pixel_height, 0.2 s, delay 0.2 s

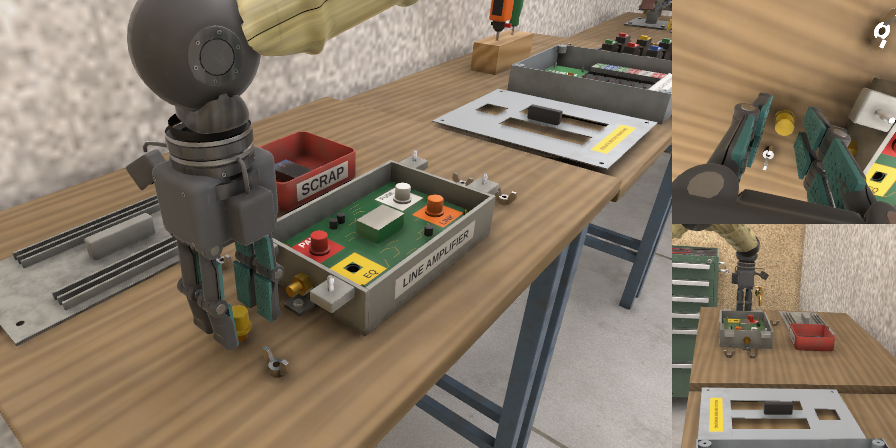R -95 311 366, 0 100 0, 67 0 74, 36. Camera 352, -1 52 85, 100 1 0

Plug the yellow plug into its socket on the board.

R236307039500500500466
